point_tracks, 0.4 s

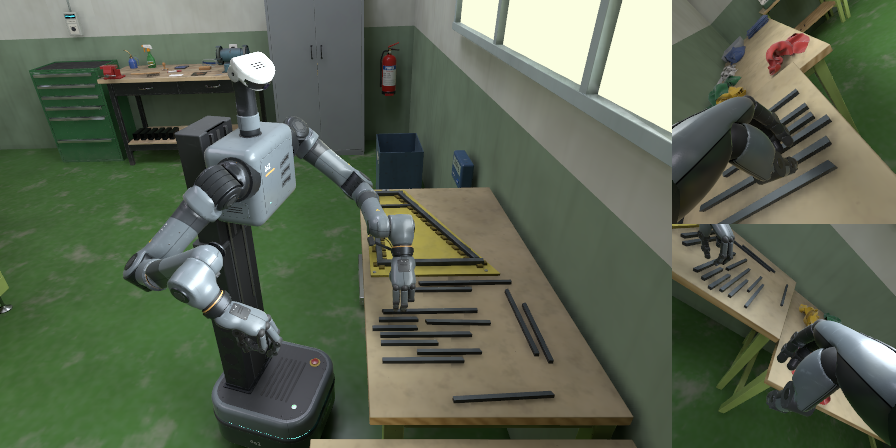R -173 276 989, 9 86 50, 99 -1 -16, 41, tips 17 18 124, 26 76 125, 6 76 125, -13 41 66. L 179 229 1276, 3 89 46, -1 -46 89, 16, tips 17 -30 124, 25 -63 125, 6 -63 124, -13 -40 66. Base. Camera 909, -4 -86 -51
0: (247.9, 305.0, 0.929)
1: (244.9, 345.4, 0.994)
2: (271.1, 346.5, 0.984)
3: (0.017, 0.018, 0.124)
4: (0.026, 0.076, 0.125)
5: (0.006, 0.076, 0.125)
6: (-0.013, 0.041, 0.066)
10: (398.3, 267.1, 1.221)
11: (396.1, 298.2, 1.292)
12: (397.8, 305.9, 1.260)
13: (0.017, -0.030, 0.124)
14: (0.025, -0.063, 0.125)
15: (0.006, -0.063, 0.124)
16: (-0.013, -0.040, 0.066)
base: (0.000, 0.000, 0.000)

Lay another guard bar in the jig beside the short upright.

0: (247.7, 304.5, 0.929)
1: (244.8, 344.9, 0.995)
2: (271.0, 346.0, 0.985)
3: (0.016, 0.017, 0.123)
10: (398.9, 272.8, 1.220)
11: (396.8, 303.9, 1.291)
12: (398.0, 311.6, 1.259)
15: (0.006, -0.062, 0.124)
